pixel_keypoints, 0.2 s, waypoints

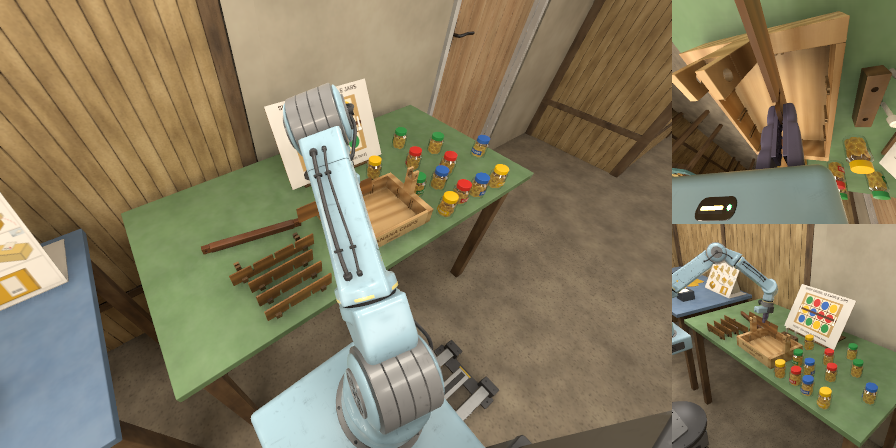R 17 -100 922, 9 78 62, -53 -49 69, 3. Base. Camera 752, 0 -67 -75

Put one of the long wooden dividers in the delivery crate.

R517388524521443522519440515
